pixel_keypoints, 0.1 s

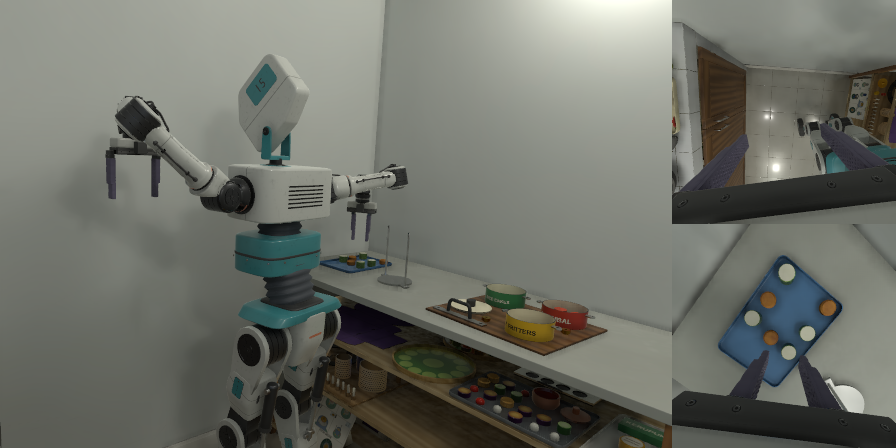R 109 64 2219, -6 99 15, 96 10 -28, 53. L -614 -92 1476, -6 99 15, 60 -9 80, 128. Base. Camera 527, 6 -99 -15

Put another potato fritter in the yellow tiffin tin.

R523482501514519500529521501 L299395500 B500500500
